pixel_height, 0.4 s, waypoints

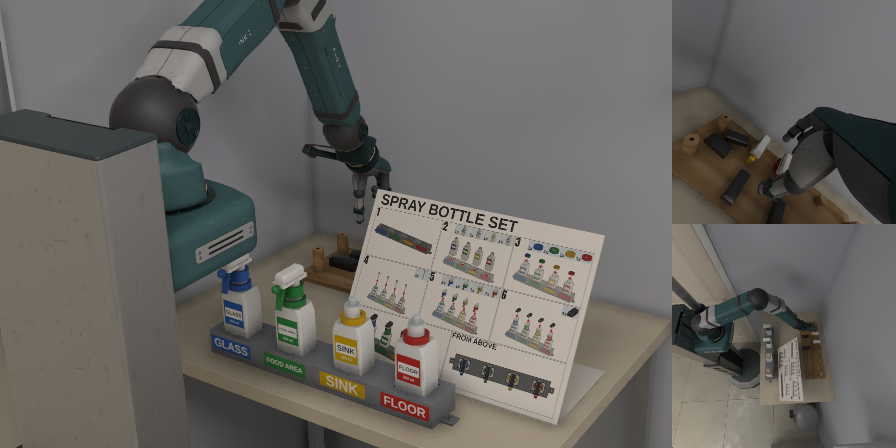R 41 717 1847, -3 99 10, 56 -7 83, 46, tips 16 5 125, 15 89 126, 6 44 74. Base. Camera 889, -1 38 93, 100 4 0

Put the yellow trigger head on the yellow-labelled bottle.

R386222111495504507499t500500500i500500500m500500499 B500500500
